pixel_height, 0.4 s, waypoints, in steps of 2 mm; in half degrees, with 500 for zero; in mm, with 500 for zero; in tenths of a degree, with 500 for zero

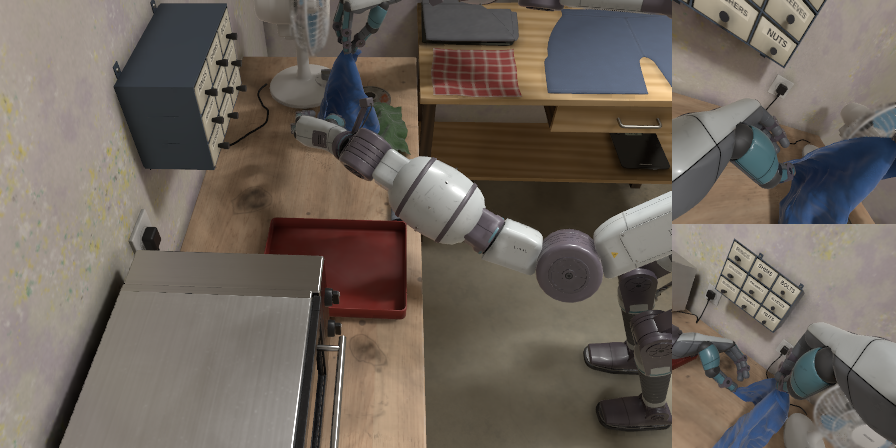R 1 724 1208, -34 94 -2, -94 -34 -9, 0, tips 21 51 153, 30 63 155, 5 59 154. L -70 871 1133, 8 42 90, 100 -1 -9, 28, tips 21 -35 153, 30 -84 154, 6 -83 154. Base. Camera 1855, -3 74 67, 100 4 0

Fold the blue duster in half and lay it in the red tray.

R349044566t502522492i499486494m501493496 L321115487500500500503t500502501i500500501m500499501 B500500500
